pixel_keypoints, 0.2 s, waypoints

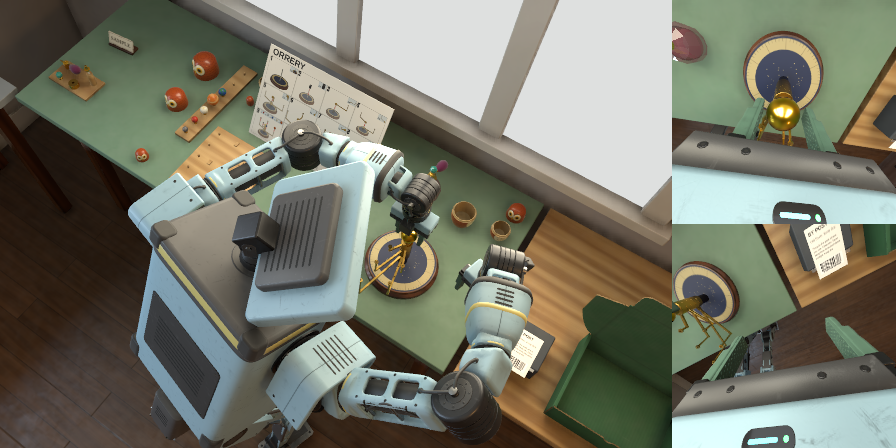R 323 180 1424, -3 48 88, 65 68 -35, 110. L 190 27 1628, -1 47 88, 81 52 -26, 53. Base. Camera 1635, 2 -47 -88

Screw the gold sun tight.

R654586500 L578481500586517505558511495
